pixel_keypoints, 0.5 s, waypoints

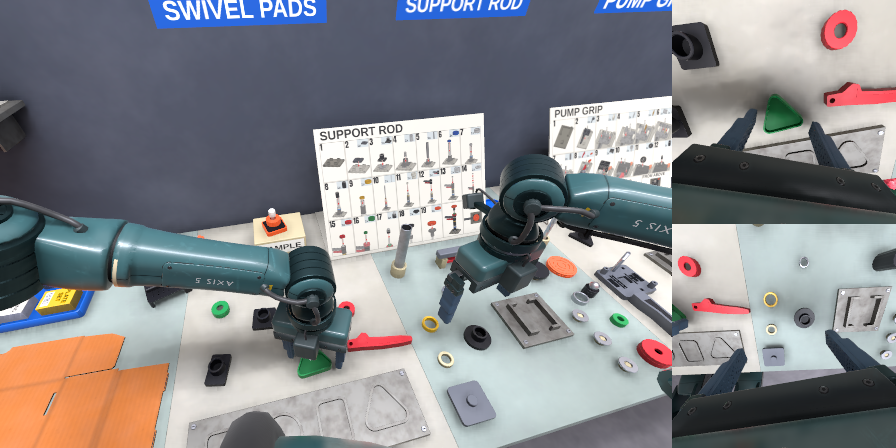R 220 119 476, 1 76 65, 91 -27 31, 110. L -35 224 520, -1 76 65, 98 14 -15, 73. Base. Camera 539, 0 -76 -65

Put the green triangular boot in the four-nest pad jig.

R665530500 L474644522496705523462694514 B500500500
